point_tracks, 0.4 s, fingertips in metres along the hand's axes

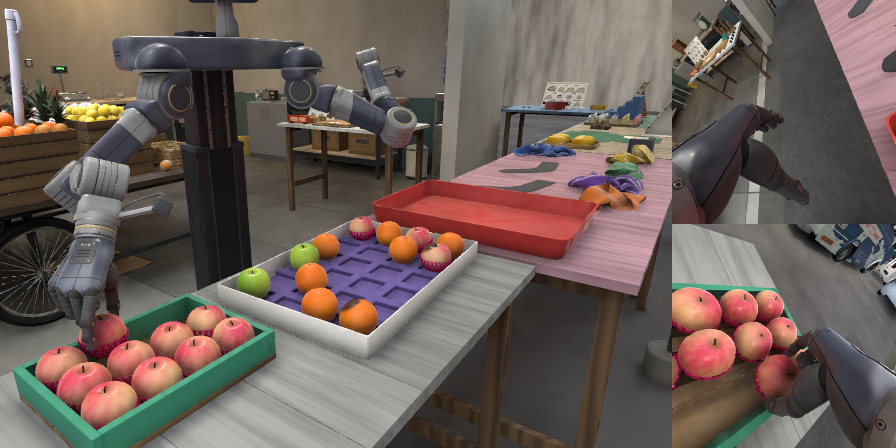R -360 161 731, 2 95 32, 0 32 -95, 41, tips 15 8 124, 15 84 126, 6 45 63, -10 43 56, -22 42 51. L 156 -367 1702, 1 95 31, -33 30 -90, 96, tips 15 12 123, 21 -106 124, 4 -106 125, -13 -107 122, -28 -104 102. Base. Camera 1257, -1 -95 -31
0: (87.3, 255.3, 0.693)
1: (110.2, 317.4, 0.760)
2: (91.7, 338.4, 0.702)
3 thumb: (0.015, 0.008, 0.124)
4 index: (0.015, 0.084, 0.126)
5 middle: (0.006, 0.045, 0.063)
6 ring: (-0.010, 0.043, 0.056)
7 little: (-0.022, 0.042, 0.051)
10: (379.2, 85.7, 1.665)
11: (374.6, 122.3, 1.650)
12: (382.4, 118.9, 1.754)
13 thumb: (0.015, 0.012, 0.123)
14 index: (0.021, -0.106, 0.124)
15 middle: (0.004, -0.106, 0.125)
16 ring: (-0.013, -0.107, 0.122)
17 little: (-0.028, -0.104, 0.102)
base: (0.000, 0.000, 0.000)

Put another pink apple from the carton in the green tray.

0: (88.6, 256.8, 0.695)
1: (109.1, 321.4, 0.754)
2: (95.2, 337.1, 0.710)
3 thumb: (0.016, 0.028, 0.123)
4 index: (0.017, 0.065, 0.123)
5 middle: (0.006, 0.044, 0.063)
6 ring: (-0.011, 0.043, 0.055)
10: (379.2, 85.8, 1.665)
11: (374.6, 122.4, 1.650)
12: (382.5, 119.1, 1.754)
